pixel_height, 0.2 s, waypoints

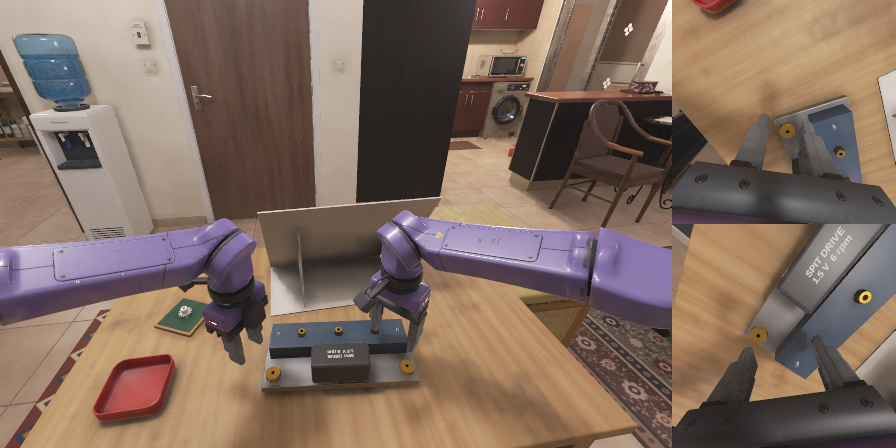R 111 472 403, 0 100 0, -77 1 64, 69. L -161 465 364, 1 100 0, 45 0 89, 37. Base. Camera 568, 0 50 86, 100 0 0

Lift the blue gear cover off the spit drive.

R381321094501559500504 L232343106500451501500 B500500500
